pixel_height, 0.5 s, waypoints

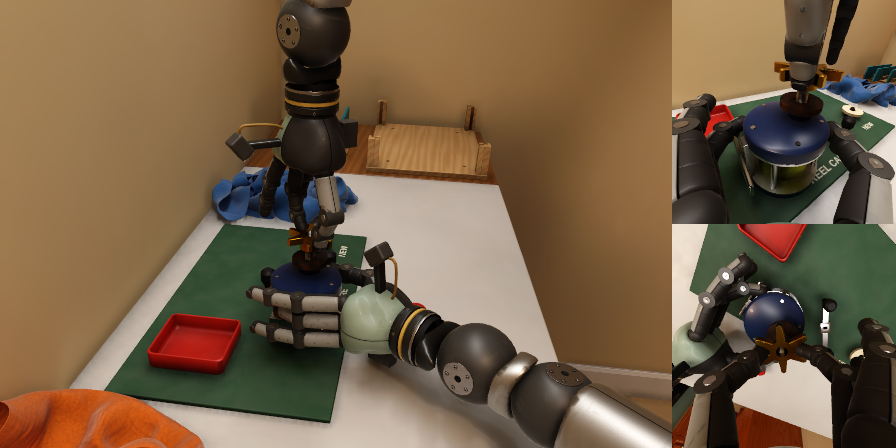R -23 311 613, -1 100 0, -50 0 87, 25, tips 0 -25 144, 23 82 143, 0 17 146, -23 83 143. L -23 377 590, -73 8 68, 68 0 73, 80, tips 0 52 145, 23 -77 145, 0 -46 147, -23 -77 145. Base. Camera 447, 1 44 90, 100 -3 0

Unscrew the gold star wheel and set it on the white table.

R327198172500499500486t500506498i500495502m500485494r500494502 L308285070500500500485t500461493i500500500m500558479r500500500 B500500500
